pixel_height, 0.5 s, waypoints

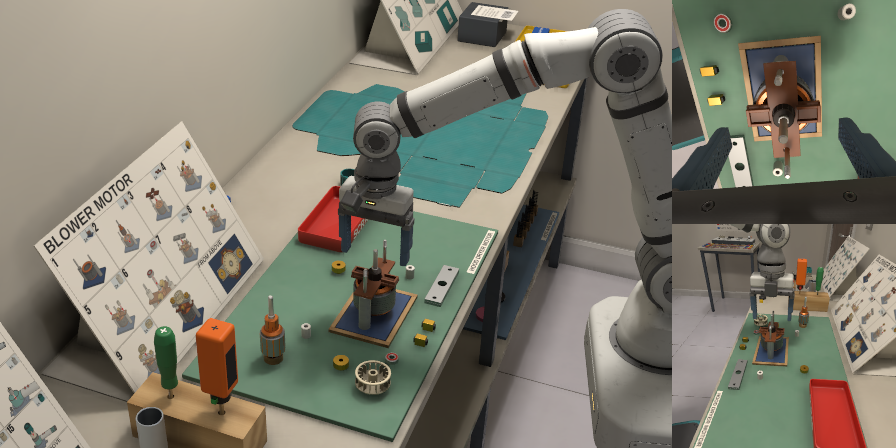R 63 922 1311, 1 100 0, -92 1 39, 92. Camera 1067, 0 55 83, 100 0 0

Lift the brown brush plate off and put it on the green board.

R374272098500500501460
